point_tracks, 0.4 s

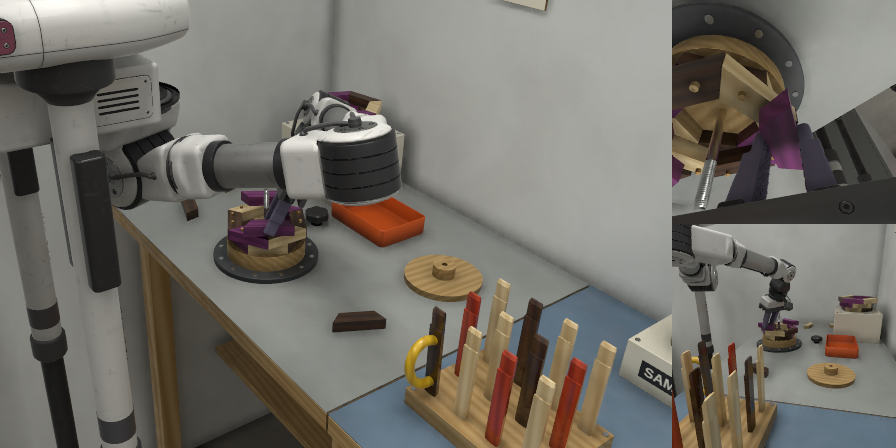R -115 -1 1310, -45 81 38, 12 47 -87, 25. Base. Camera 1587, 5 -88 -47
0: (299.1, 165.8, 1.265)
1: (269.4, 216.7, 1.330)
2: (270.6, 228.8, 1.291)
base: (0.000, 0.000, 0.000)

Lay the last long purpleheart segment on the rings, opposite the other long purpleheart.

0: (298.8, 169.5, 1.269)
1: (269.6, 223.4, 1.323)
2: (270.1, 228.8, 1.305)
